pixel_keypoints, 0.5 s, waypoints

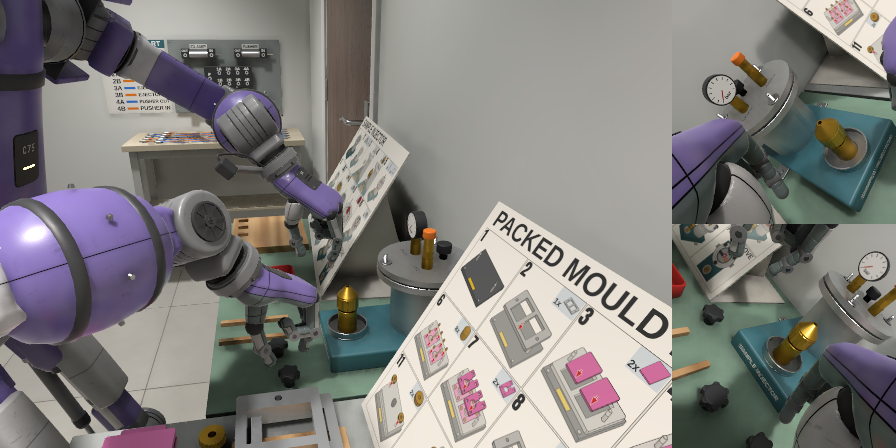R -64 163 585, 6 95 32, 82 -22 52, 20, tips 15 22 124, 15 71 126, 7 44 74, -10 40 66. L -31 44 721, 2 87 49, -96 -12 26, 22, tips 15 -21 125, 15 -71 125, 6 -44 74, -10 -40 66. Base. Camera 423, 0 -93 -37

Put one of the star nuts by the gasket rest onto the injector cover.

R441559500439692502463678498t500500500i500500500m500500500r500500500 L472494536462585532483589539t500499500i500500500m500500500r499500500 B500500500
